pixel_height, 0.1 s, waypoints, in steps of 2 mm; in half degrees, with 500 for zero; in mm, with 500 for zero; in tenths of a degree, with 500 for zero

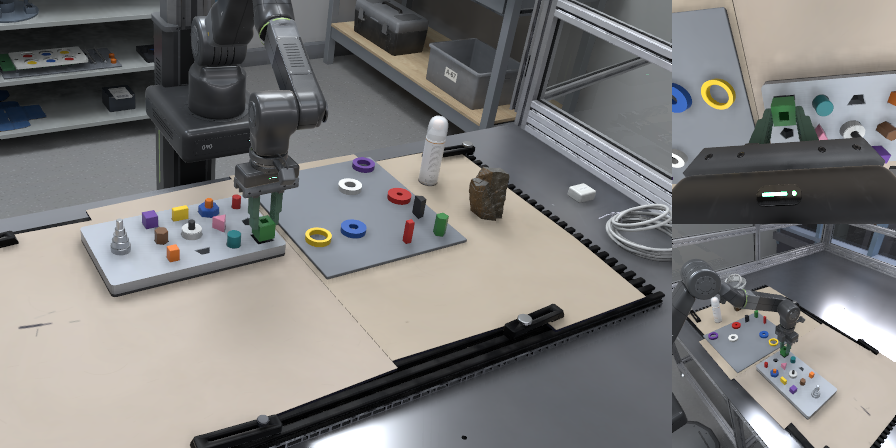R -49 831 1288, 0 100 1, -86 1 -51, 32. Base. Camera 1732, 6 54 84, 99 -10 0

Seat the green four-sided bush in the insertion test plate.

R263221448499500499468 B500500500
